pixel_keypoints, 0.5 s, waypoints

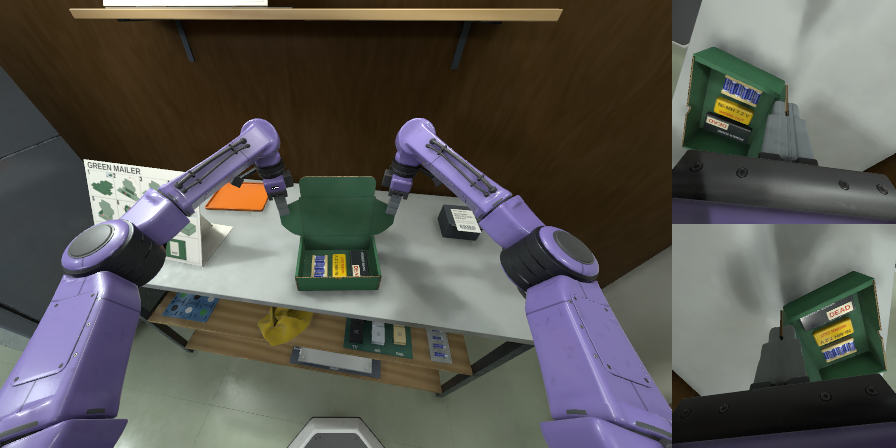R 163 -43 656, -8 73 68, -27 64 -72, 2. L -153 -41 653, 8 73 68, -28 -64 72, 2. Base. Head 0 44. Camera 619, 0 -72 -69

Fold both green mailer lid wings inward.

R563429472554480473551484485 L439430475449481475451485487 B500500500 E505500
